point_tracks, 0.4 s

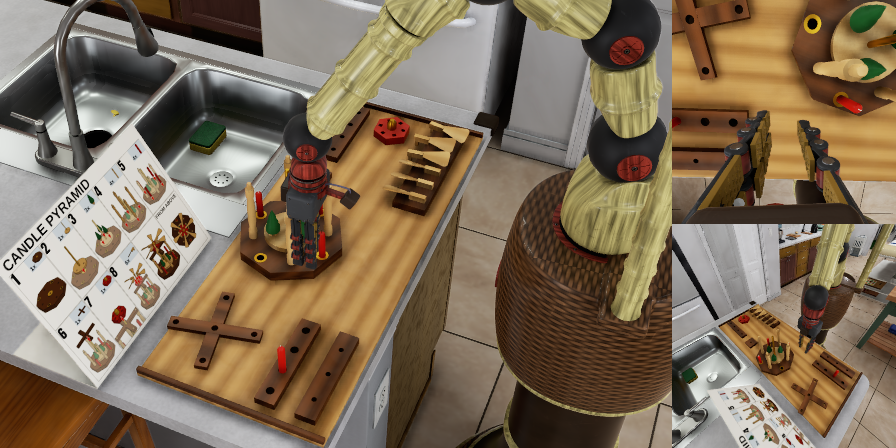R -51 49 1708, -1 70 72, 33 -67 66, 30. Base. Camera 1385, 0 -71 -70
0: (307.4, 203.8, 1.622)
1: (303.2, 258.5, 1.691)
2: (312.5, 240.2, 1.724)
base: (0.000, 0.000, 0.000)

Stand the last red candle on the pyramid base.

0: (291.5, 245.0, 1.554)
1: (288.5, 300.6, 1.623)
2: (298.5, 280.7, 1.656)
